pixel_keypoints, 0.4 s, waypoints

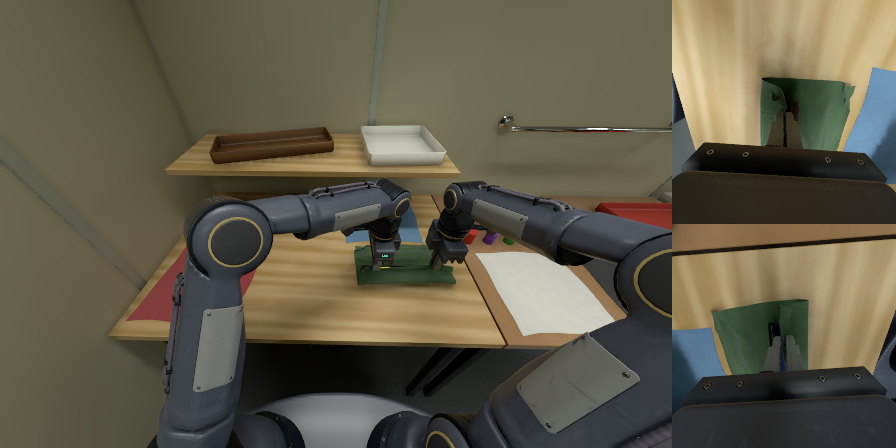R 274 111 618, 0 74 67, 0 67 -74, 6. L 110 113 616, 0 74 67, 0 -67 74, 2. Base. Head 0 42. Camera 549, 0 -74 -67

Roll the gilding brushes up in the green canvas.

R611512507596555502598562512 L545513507538553511539566502 B500500500 E500500
